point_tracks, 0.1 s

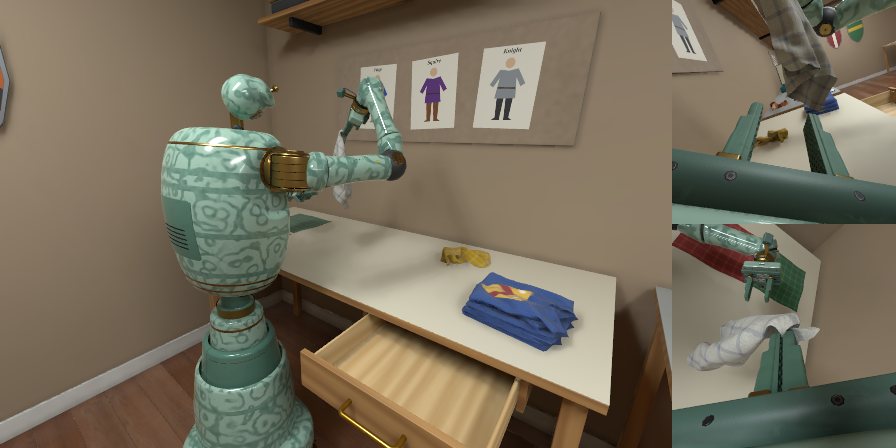R 39 -357 1236, -37 43 82, 18 -83 52, 1. L -83 -160 1446, 74 -3 -67, -44 74 -51, 43. Base. Camera 1320, -1 -96 -29
0: (358.7, 107.7, 1.138)
1: (344.7, 132.2, 1.230)
2: (345.6, 128.5, 1.241)
10: (299.1, 190.2, 1.527)
11: (313.4, 192.4, 1.430)
12: (319.9, 182.9, 1.462)
base: (0.000, 0.000, 0.000)

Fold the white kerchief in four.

0: (359.1, 107.9, 1.139)
1: (345.3, 132.6, 1.231)
2: (345.4, 128.8, 1.241)
10: (298.5, 188.6, 1.524)
11: (312.7, 191.0, 1.427)
12: (319.9, 182.3, 1.461)
